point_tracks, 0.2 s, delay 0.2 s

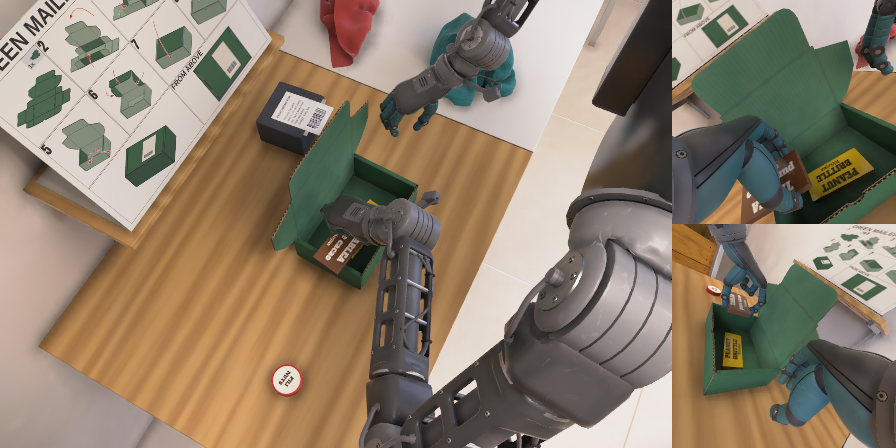R 140 -192 1188, -10 44 89, -96 20 -21, 31, tips 15 24 124, 21 70 125, 4 70 125, -13 70 122. L 26 8 1113, -4 37 93, 81 55 -18, 50, tips 15 -9 124, 23 -74 125, 6 -74 125, -10 -43 56. Base. Camera 1138, -4 -42 -91
0: (419.2, 87.5, 1.081)
1: (417.4, 124.1, 1.194)
2: (393.4, 128.5, 1.183)
3: (0.015, 0.024, 0.124)
4: (0.021, 0.070, 0.125)
5: (0.004, 0.070, 0.125)
6: (-0.013, 0.070, 0.122)
10: (353.8, 201.6, 1.002)
11: (364.6, 237.8, 1.107)
12: (333.9, 216.9, 1.120)
13: (0.015, -0.009, 0.124)
14: (0.023, -0.074, 0.125)
15: (0.006, -0.074, 0.125)
16: (-0.010, -0.043, 0.056)
base: (0.000, 0.000, 0.000)

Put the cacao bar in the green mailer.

0: (419.2, 87.4, 1.081)
1: (417.3, 124.0, 1.194)
2: (393.3, 128.4, 1.183)
3: (0.016, 0.023, 0.125)
10: (370.9, 162.1, 1.039)
11: (378.3, 199.5, 1.144)
12: (354.5, 184.2, 1.156)
13: (0.016, -0.027, 0.123)
14: (0.023, -0.066, 0.124)
15: (0.006, -0.066, 0.123)
16: (-0.010, -0.042, 0.056)
